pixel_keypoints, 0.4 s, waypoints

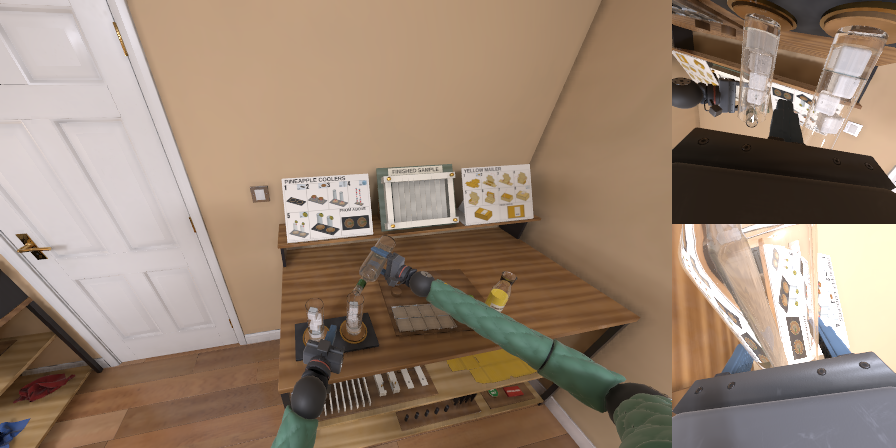R 153 136 910, -72 -36 59, -2 -85 -53, 75. L -10 348 735, 27 -37 89, -96 -14 23, 0. Base. Camera 802, 0 -86 -51

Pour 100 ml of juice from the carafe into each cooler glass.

R563570501536559495537538508 L484707500492654502501657498 B500500500
